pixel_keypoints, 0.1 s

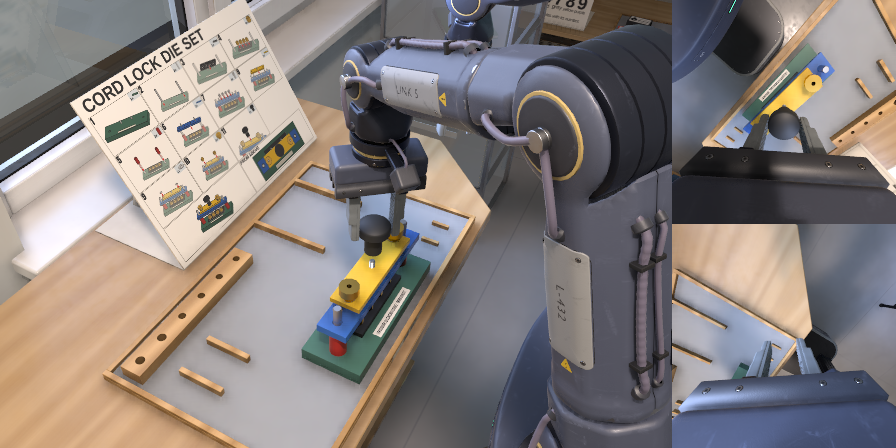R 194 -159 1042, 0 74 67, 99 -9 10, 35. L 50 4 835, 0 74 67, -98 12 -14, 42. Base. Camera 740, 0 -74 -67

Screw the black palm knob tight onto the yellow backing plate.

R627252500601355500634351500 L541393502517508502558501501 B500500500
